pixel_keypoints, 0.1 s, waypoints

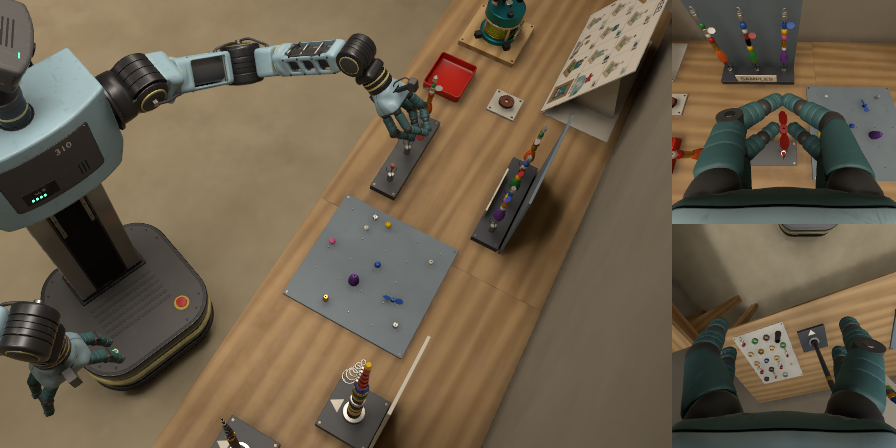R -423 248 1100, -5 46 89, 75 -57 34, 112, tips 19 -66 131, 19 66 131, -19 66 131, -19 -66 131. L 182 -205 1478, 64 65 42, -49 76 -43, 0, tips 19 5 131, 19 -8 131, -19 -12 131, -19 12 131. Base. Camera 2239, 5 -46 -88

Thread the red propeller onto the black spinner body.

R220692500207763500277686500 L553245527579315522584306522t500497499i500504498m500505498r500496498
